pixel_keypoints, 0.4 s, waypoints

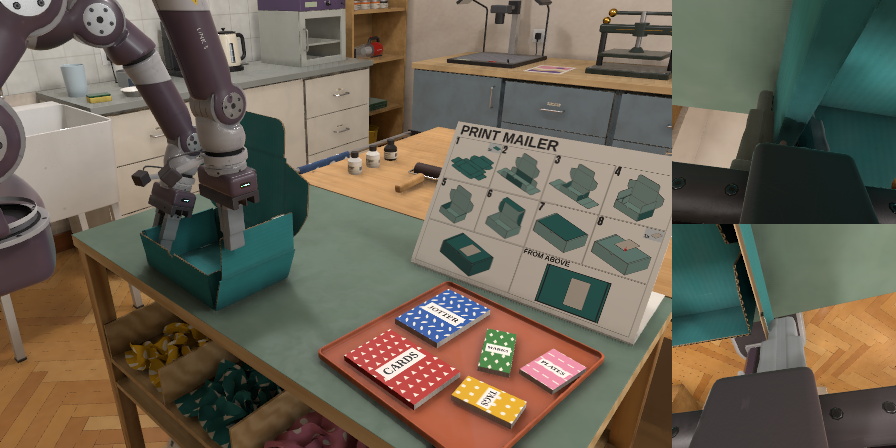R -166 27 869, 2 91 41, 70 28 -66, 0. L -364 43 1106, -28 96 10, 70 27 -66, 20. Base. Camera 524, -2 -91 -41

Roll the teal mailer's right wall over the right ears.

R383412513386511514395518511 L339446499329533502321526498 B500500500
